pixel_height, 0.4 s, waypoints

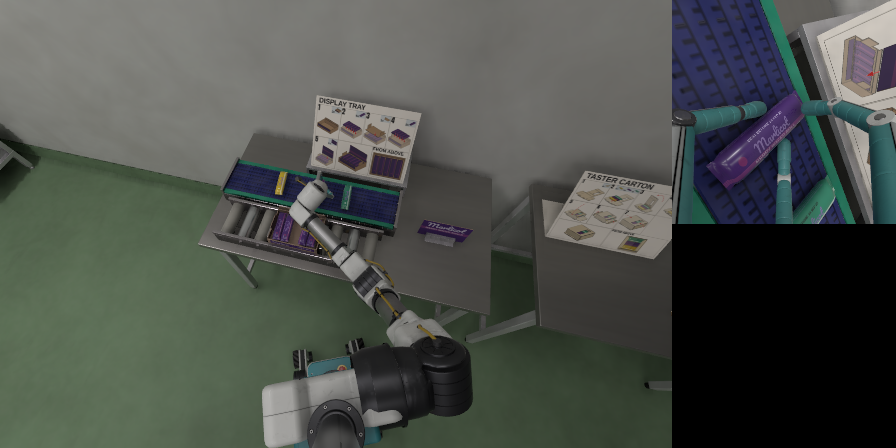R -68 1089 759, 5 75 66, 89 -33 32, 43, tips 0 -28 200, 24 14 199, -24 14 199. Base. Head -10 62. Camera 1111, 0 89 47, 100 0 0

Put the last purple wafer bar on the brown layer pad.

R320185022500500500488t500506500i495498500m505497500 B500500500 E500500
